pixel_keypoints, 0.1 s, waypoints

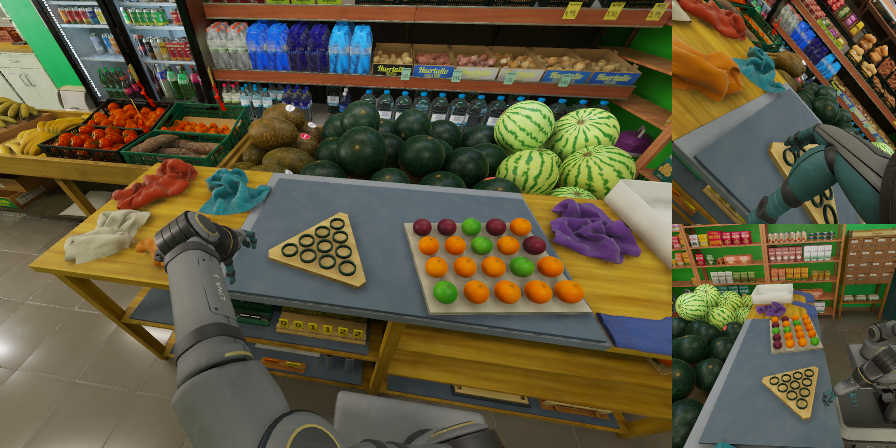R -212 83 584, 0 72 69, 14 -68 72, 81, tips 13 -10 103, 18 89 104, 3 90 105. Base. Camera 592, 0 -73 -69

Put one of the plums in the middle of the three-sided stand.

R392502514397586512415534511 B500501500
